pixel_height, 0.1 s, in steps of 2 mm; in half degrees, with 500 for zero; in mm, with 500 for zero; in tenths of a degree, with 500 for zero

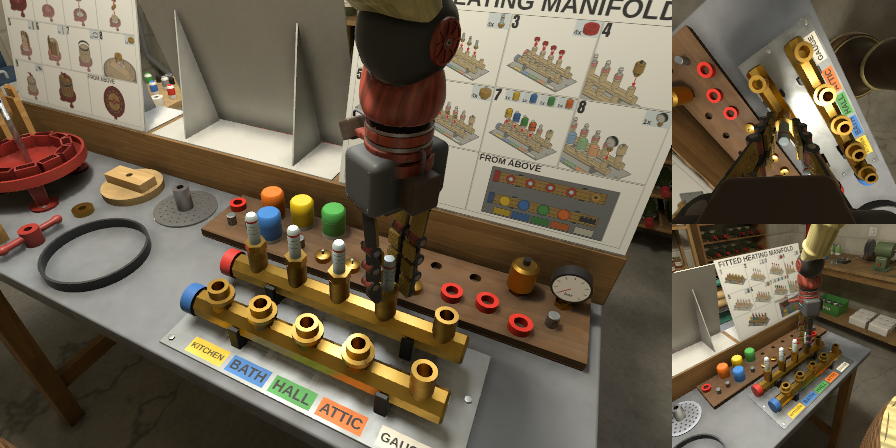R 56 364 369, 0 100 0, -85 0 -53, 25. Base. Camera 1322, -1 60 80, 100 2 0

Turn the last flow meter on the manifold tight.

R386279479500503500493 B500500500
